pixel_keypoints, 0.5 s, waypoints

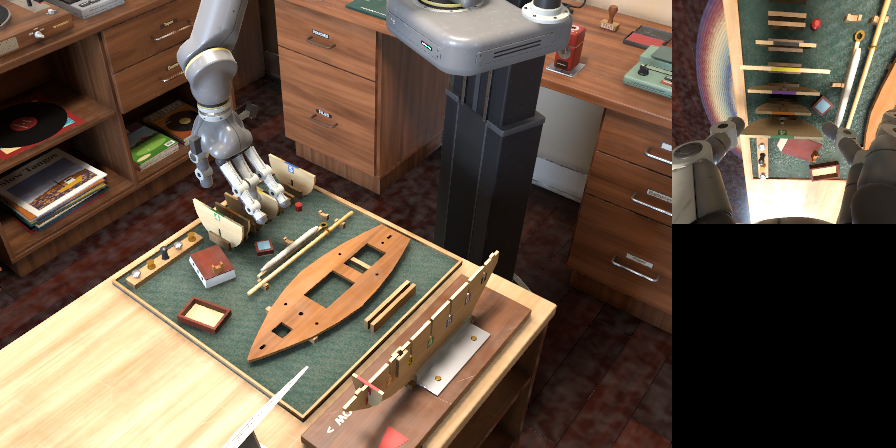R -213 -67 1426, 4 77 64, 76 39 -51, 107, tips 0 -66 176, 30 124 157, 0 64 178, -30 122 159. Base. Camera 1806, -2 -76 -64

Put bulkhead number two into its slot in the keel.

R388403524374458523419495522t500500500i500500500m500500500r500503497
